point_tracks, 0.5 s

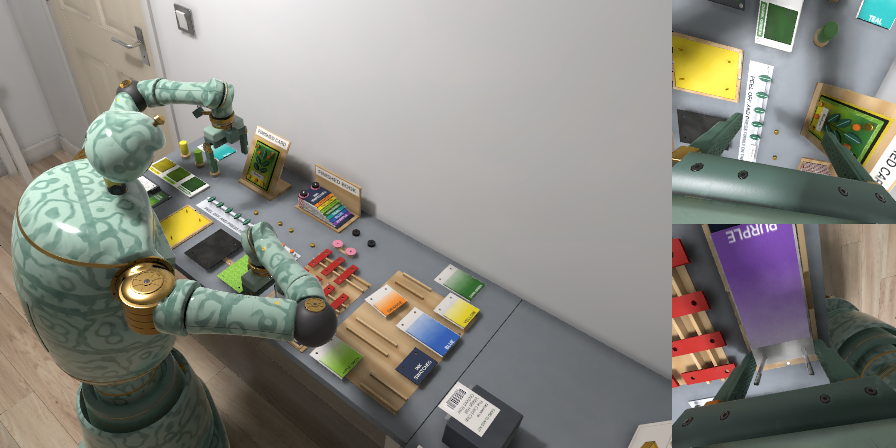R -172 194 1392, 1 75 66, -65 51 -56, 80. L -314 -192 1612, 0 74 68, 65 -51 56, 110. Base. Camera 1096, 0 -74 -67
0: (262.9, 266.7, 1.312)
1: (281.2, 288.3, 1.420)
2: (252.9, 311.3, 1.364)
10: (222.3, 122.6, 1.531)
11: (244.4, 148.1, 1.648)
12: (210.6, 167.8, 1.576)
base: (0.000, 0.000, 0.000)

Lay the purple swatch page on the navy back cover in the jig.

0: (262.4, 264.7, 1.308)
1: (283.0, 284.8, 1.420)
2: (250.3, 311.3, 1.356)
10: (222.5, 122.6, 1.531)
11: (244.6, 148.2, 1.649)
12: (210.8, 167.9, 1.576)
